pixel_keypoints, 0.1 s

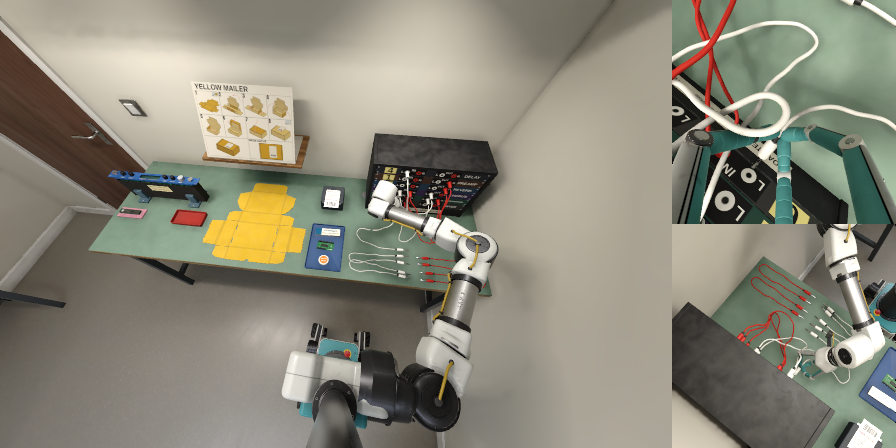R 292 -43 1129, 35 27 89, -93 5 35, 1, tips 0 -12 199, 3 1 200, -4 3 201. Base. Camera 1860, 0 -50 -86

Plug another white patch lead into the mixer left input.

R554474501561486499553486503t500512496i485491493m519489491 B500500500
